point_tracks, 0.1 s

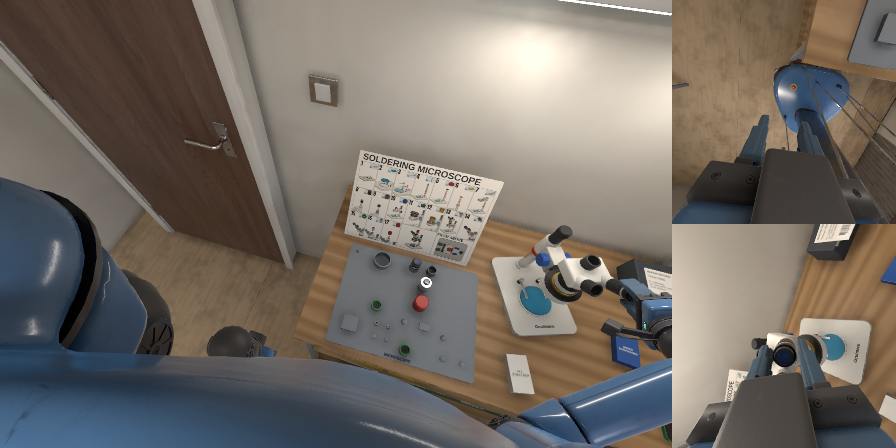R 642 152 664, 30 -34 89, 28 92 26, 39. L -181 323 732, 1 47 88, 95 26 -16, 42. Base. Camera 941, 0 -52 -86
0: (667.0, 328.6, 0.557)
1: (629.3, 281.2, 0.657)
2: (630.3, 304.5, 0.672)
10: (246.1, 352.9, 0.626)
11: (271.5, 362.1, 0.727)
12: (247.9, 353.6, 0.737)
base: (0.000, 0.000, 0.000)

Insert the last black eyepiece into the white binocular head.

0: (661.3, 331.5, 0.555)
1: (624.4, 283.4, 0.655)
2: (625.5, 306.8, 0.669)
10: (246.0, 353.1, 0.626)
11: (271.5, 362.1, 0.727)
12: (247.8, 353.6, 0.737)
